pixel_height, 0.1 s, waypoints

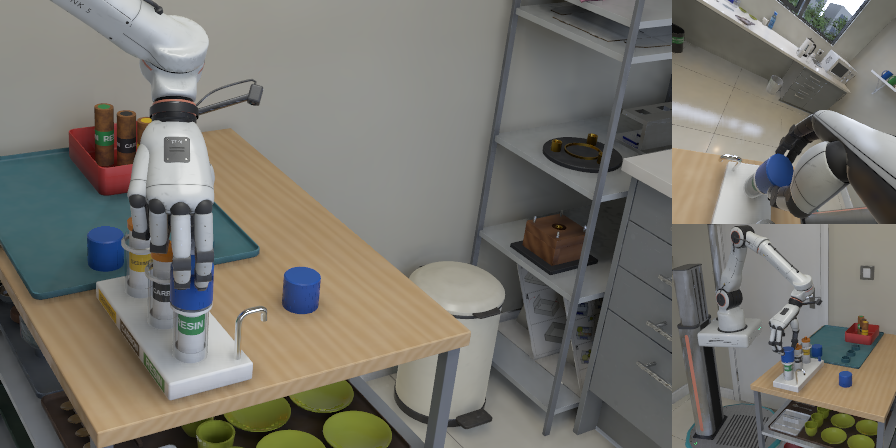R -137 735 1279, 2 100 1, 13 0 -99, 49, tips 19 30 177, 35 100 178, 8 99 177, -14 57 87, -30 57 78. Base. Camera 915, 4 46 89, 100 -8 0

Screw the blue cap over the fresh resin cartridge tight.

R192265177500576501486t506531492i497484496m500487496r500501495l500501497 B500500500
